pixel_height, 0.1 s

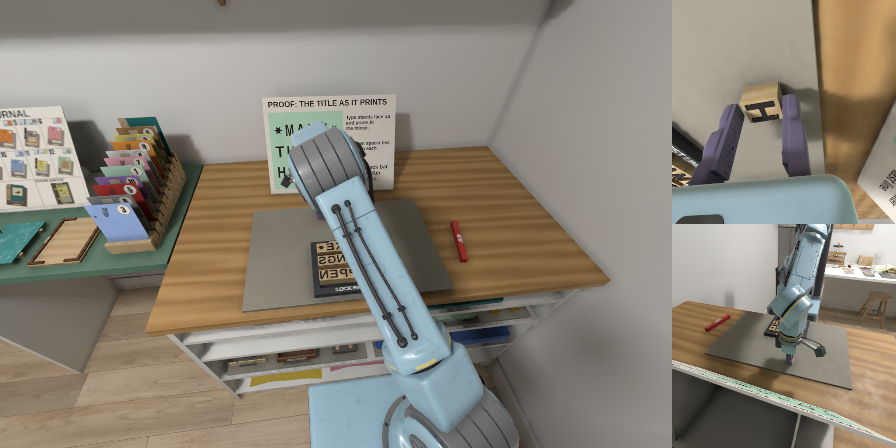R -53 582 631, 0 100 0, -11 0 99, 36. Camera 620, 0 72 69, 100 0 0

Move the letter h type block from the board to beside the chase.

R318205038500500500464
